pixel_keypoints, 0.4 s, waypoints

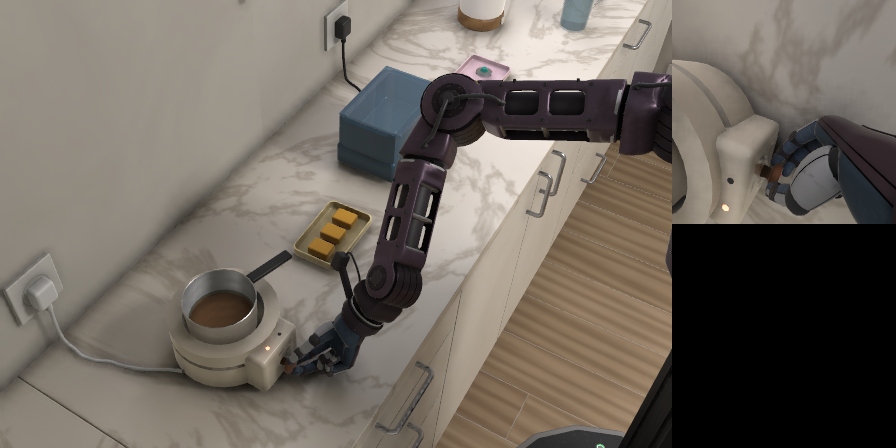R -61 207 1158, -86 49 -12, 15 48 87, 14, tips 12 25 104, 20 51 105, 4 51 105, -9 36 47, -18 35 43. Camera 1018, 0 -69 -72

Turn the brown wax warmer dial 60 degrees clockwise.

R529640497456692493463707501t500492500i500508500m500509500r500500500l500500500
